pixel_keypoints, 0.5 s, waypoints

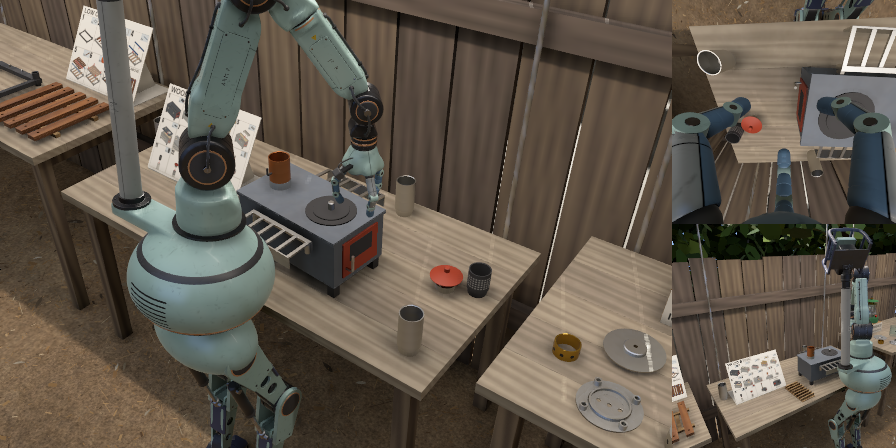R 61 -57 1639, -1 81 59, -35 -55 76, 84, tips 0 -50 146, 43 25 147, -43 25 146. Base. Camera 1902, 0 -81 -58

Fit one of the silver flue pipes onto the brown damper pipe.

R564467461573552460552511465t500499500i500500500m500500500 B500500500
